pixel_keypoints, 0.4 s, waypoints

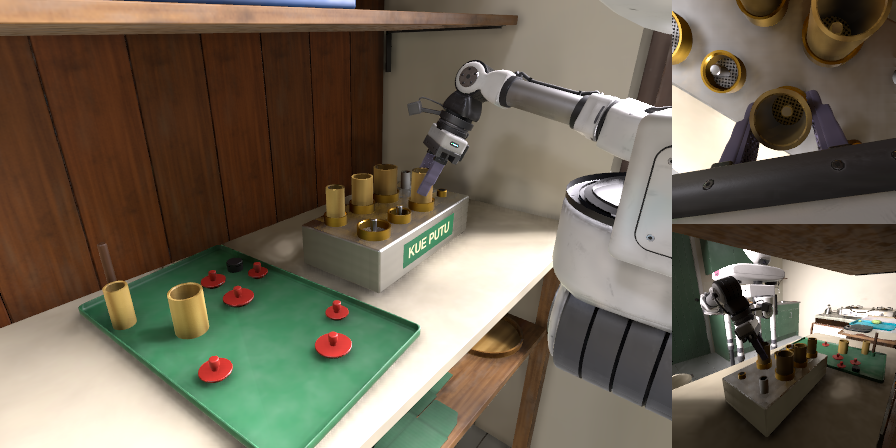R 176 -80 885, -41 84 35, -2 -40 92, 43. Base. Camera 420, -3 -92 -40

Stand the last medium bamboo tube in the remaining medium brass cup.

R612368504586452509580440499 B500500500
